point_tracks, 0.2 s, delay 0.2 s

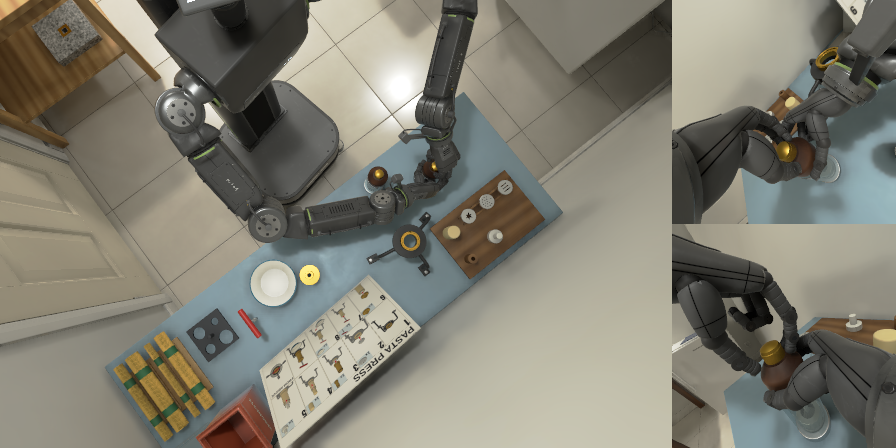R 265 -156 1155, 31 -81 49, 94 35 -3, 41, tips 14 12 104, 20 66 105, 5 66 105, -8 37 47, -19 35 42. L 259 -153 1112, -2 6 100, -54 -84 4, 30, tips 13 -18 105, 20 -60 105, 6 -61 106, -8 -34 55, -18 -33 49. Base. Camera 1255, 0 -9 -100
0: (422.5, 200.4, 1.096)
1: (421.2, 162.2, 1.156)
2: (442.4, 169.9, 1.154)
3: (0.014, 0.012, 0.104)
4: (0.020, 0.066, 0.105)
5: (0.005, 0.066, 0.105)
6: (-0.008, 0.037, 0.047)
7: (-0.019, 0.035, 0.042)
10: (446.0, 155.1, 0.992)
11: (428.1, 157.2, 1.113)
12: (438.4, 172.9, 1.111)
13: (0.013, -0.018, 0.105)
14: (0.020, -0.060, 0.105)
15: (0.006, -0.061, 0.106)
16: (-0.008, -0.034, 0.055)
17: (-0.018, -0.033, 0.049)
base: (0.000, 0.000, 0.000)

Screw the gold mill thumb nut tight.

0: (422.4, 200.4, 1.098)
1: (423.7, 163.2, 1.158)
2: (439.6, 169.0, 1.157)
3: (0.013, 0.025, 0.102)
4: (0.020, 0.061, 0.105)
5: (0.004, 0.061, 0.104)
6: (-0.008, 0.037, 0.046)
10: (447.1, 154.7, 0.991)
11: (425.5, 165.1, 1.110)
12: (443.9, 166.9, 1.110)
15: (0.005, -0.060, 0.105)
17: (-0.018, -0.033, 0.050)
